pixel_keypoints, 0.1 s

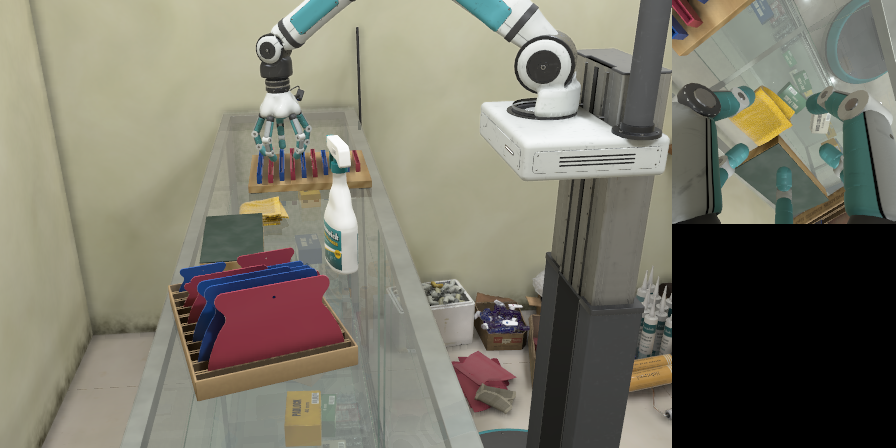R -131 -185 1741, 6 92 38, 14 37 -92, 86, tips 0 -57 147, 45 -15 147, 28 39 147, -28 39 147, -45 -15 147. Base. Camera 696, -2 -92 -40

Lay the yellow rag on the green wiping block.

R431348502430409498439425507t500509500i496501500m498496500r503496500l504501500 B500500500
